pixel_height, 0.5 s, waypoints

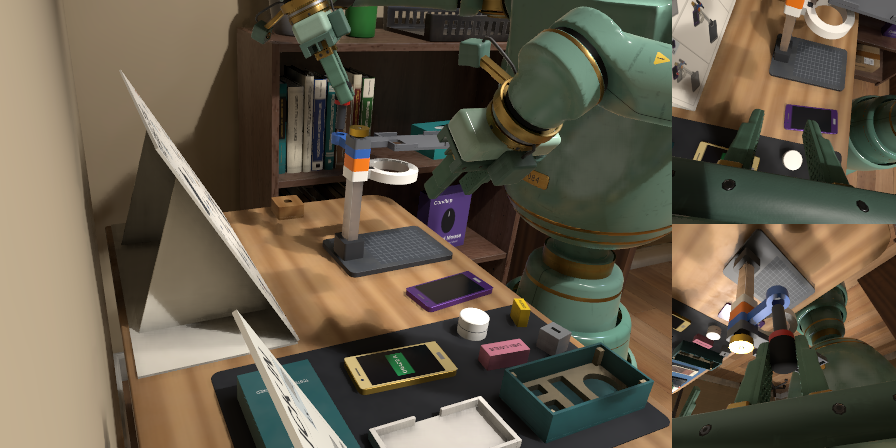R 23 178 864, 46 88 -6, 10 2 99, 23. L 148 227 614, -28 76 58, 91 2 42, 40. Base. Camera 432, 2 42 91, 100 -5 0

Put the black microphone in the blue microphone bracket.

R344096249499501500493 L452184206 B500500500
